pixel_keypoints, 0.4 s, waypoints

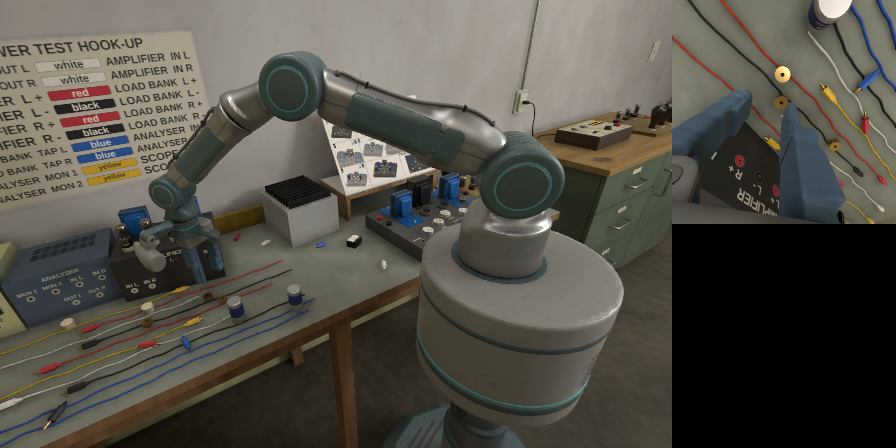R -348 138 875, 7 87 49, -51 45 -73, 40. Base. Camera 589, -7 -87 -49

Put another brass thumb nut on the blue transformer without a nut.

R353550526374595524357615524 B500500500
